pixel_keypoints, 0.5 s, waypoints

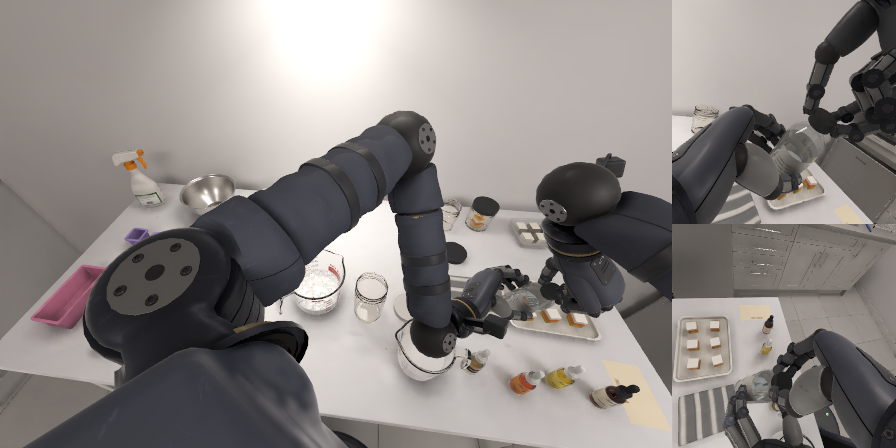R 369 108 455, 5 45 89, 70 62 -35, 16, tips 16 30 124, 24 59 125, 4 64 124, -10 43 56, -22 42 51. L 366 144 527, 92 30 23, -19 90 -40, 43, tips 14 -18 124, 21 -75 126, 4 -75 126, -13 -71 121, -28 -70 109. Camera 1578, 0 -69 -72

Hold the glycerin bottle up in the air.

R783563495719585493719604501t501532486i498487495m502480490r500500500l501500500 L638586498687627504686591492t504477495i500512498m500507498r500502500l500500500
